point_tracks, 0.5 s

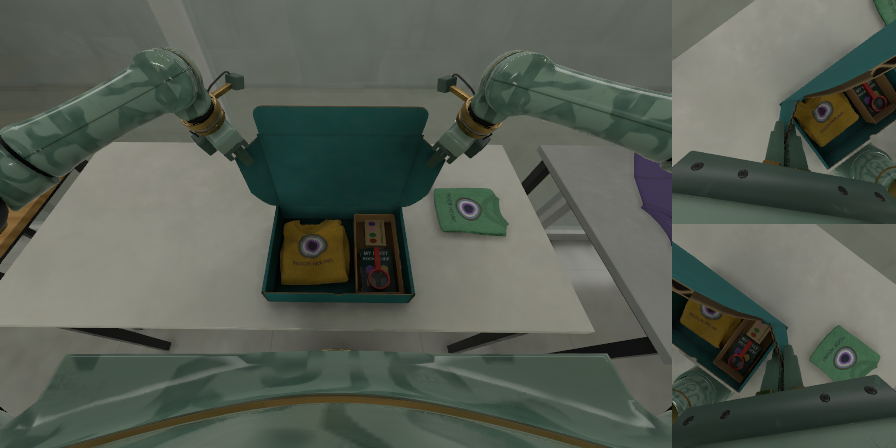R 215 -139 565, -21 31 93, 66 -65 37, 3. L -197 -144 566, 22 31 92, 65 66 -38, 3. Base. Head 0 57. Camera 692, 0 -54 -84
0: (470.7, 123.3, 0.453)
1: (430.0, 162.9, 0.560)
2: (435.4, 157.0, 0.569)
10: (209.0, 120.5, 0.455)
11: (248.2, 160.6, 0.562)
12: (242.8, 154.7, 0.571)
base: (0.000, 0.000, 0.000)
head: (0.000, 1.000)

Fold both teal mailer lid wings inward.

0: (468.1, 127.2, 0.448)
1: (428.2, 164.7, 0.558)
2: (435.3, 159.1, 0.565)
10: (211.8, 125.3, 0.451)
11: (250.2, 162.8, 0.560)
12: (243.1, 157.4, 0.568)
head: (0.000, 0.998)
